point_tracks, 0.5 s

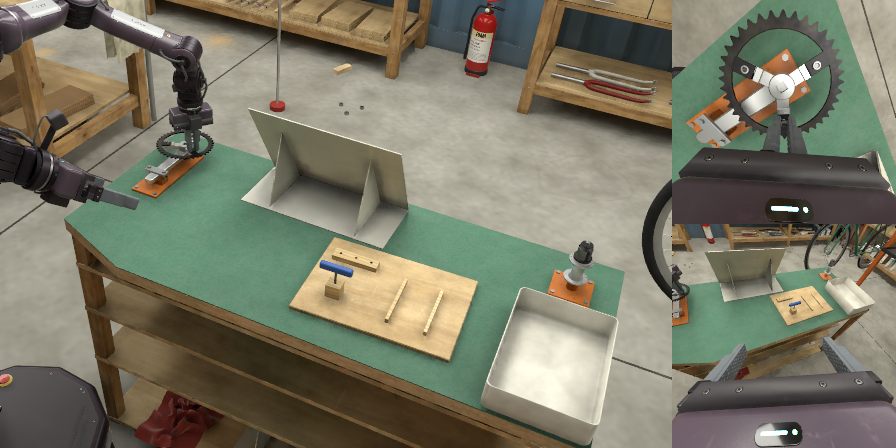R -385 -55 1226, 61 22 76, 69 31 -65, 110. L -404 -220 2007, -7 79 61, 88 -23 40, 9. Base. Camera 1992, 7 -79 -61
0: (48.1, 172.1, 1.135)
1: (94.1, 181.2, 1.268)
2: (131.1, 202.2, 1.184)
10: (189.6, 107.6, 1.933)
11: (196.8, 144.3, 2.013)
12: (186.9, 146.2, 2.001)
base: (0.000, 0.000, 0.000)

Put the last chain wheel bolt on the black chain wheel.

0: (48.3, 172.1, 1.135)
1: (94.3, 181.2, 1.269)
2: (131.3, 202.1, 1.184)
10: (189.8, 108.5, 1.934)
11: (195.3, 147.7, 2.002)
12: (188.4, 144.5, 2.012)
